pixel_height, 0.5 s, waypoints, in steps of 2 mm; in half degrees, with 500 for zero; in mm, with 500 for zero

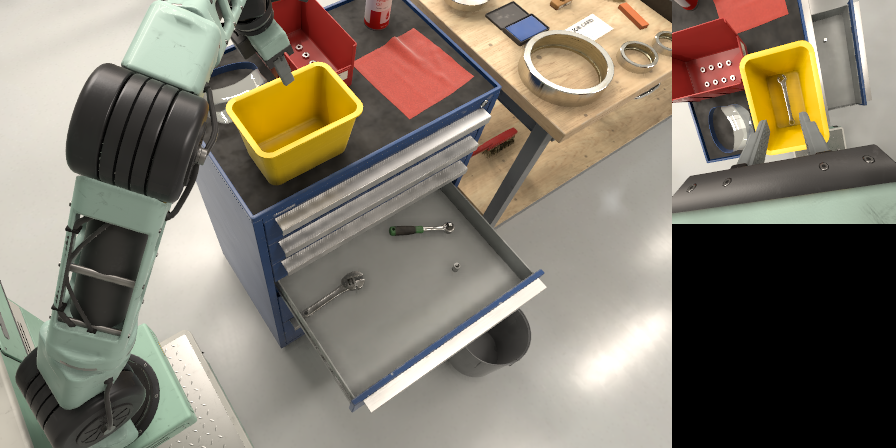R -77 639 659, 24 96 16, 55 0 -83, 42. Camera 1853, 3 88 48, 100 -3 0

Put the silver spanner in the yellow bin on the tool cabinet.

done
